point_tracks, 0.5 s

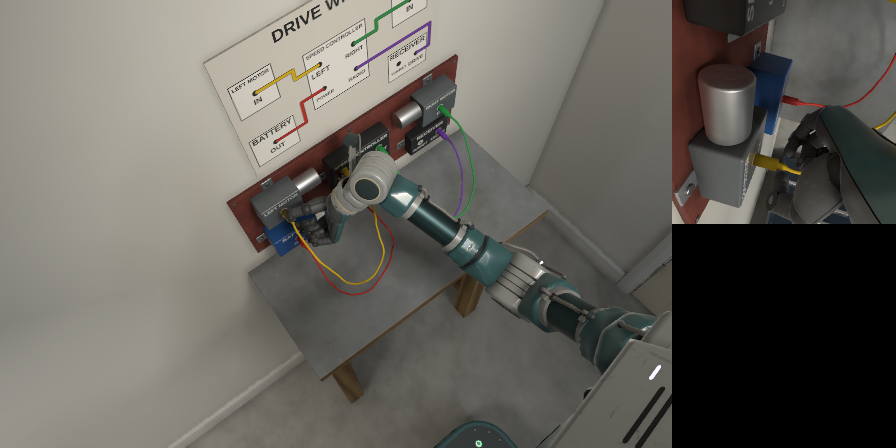R -91 1 1012, -94 27 20, 30 40 87, 9, tips 17 30 106, 18 64 107, 6 43 72, -10 40 64, -22 40 56. Base. Camera 1112, -12 -45 -89
0: (346.5, 207.0, 0.988)
1: (286.1, 220.8, 0.999)
2: (291.6, 226.6, 1.024)
3: (0.017, 0.030, 0.106)
4: (0.018, 0.064, 0.107)
5: (0.006, 0.043, 0.072)
6: (-0.010, 0.040, 0.064)
7: (-0.022, 0.040, 0.056)
base: (0.000, 0.000, 0.000)

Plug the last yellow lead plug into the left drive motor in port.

0: (386.0, 207.2, 0.937)
1: (320.9, 221.0, 0.944)
2: (327.7, 229.4, 0.979)
3: (0.017, 0.023, 0.107)
4: (0.016, 0.071, 0.107)
5: (0.007, 0.044, 0.075)
6: (-0.010, 0.040, 0.066)
7: (-0.022, 0.040, 0.059)
